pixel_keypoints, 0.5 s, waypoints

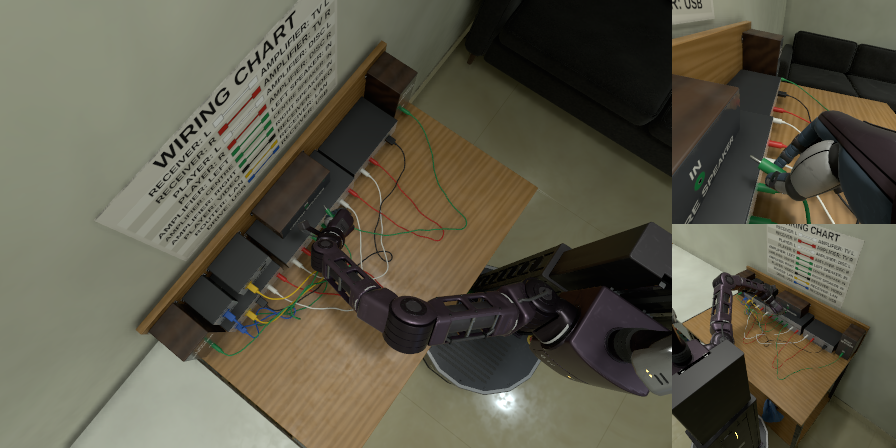R -12 -24 1141, -31 -16 94, 77 -62 15, 1, tips 14 29 105, 13 48 106, 6 38 53, -9 36 47, -18 35 43. Base. Camera 1240, 0 -24 -97

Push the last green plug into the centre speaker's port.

R500491509482488506484483506t502510497i502491496m500500501r500500500l500500500 B500500500
